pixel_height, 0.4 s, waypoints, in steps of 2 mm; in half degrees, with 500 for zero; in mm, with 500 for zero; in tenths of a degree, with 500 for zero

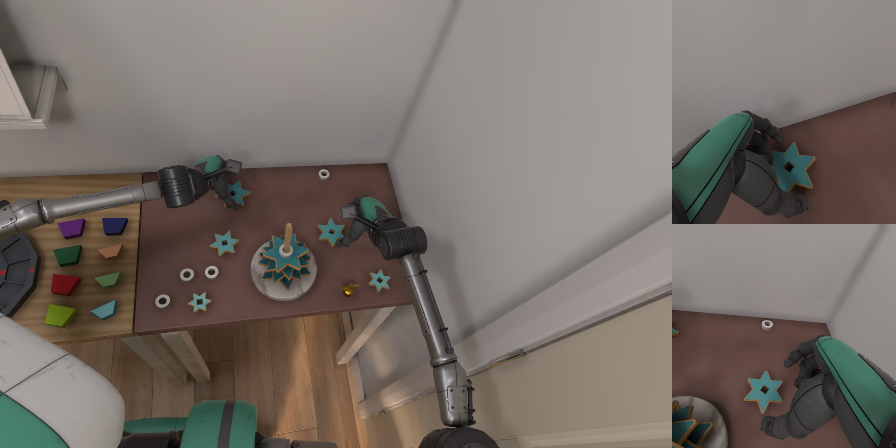R 141 775 444, -40 91 9, 23 0 97, 47, tips 15 4 124, 15 89 125, 6 44 74, -10 40 66, -22 39 59. L -112 816 541, 41 91 7, 22 -2 -97, 51, tips 15 -1 124, 15 -92 126, 6 -44 75, -10 -40 66, -21 -39 60. Base. Camera 1667, 13 86 50, 99 -15 0

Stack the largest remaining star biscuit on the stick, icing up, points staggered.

R344225446t500500500i500500500m500500500r500500500l500500500 L231188424500500500498t500497500i500501500m499500500r499500500l501500500 B500500500
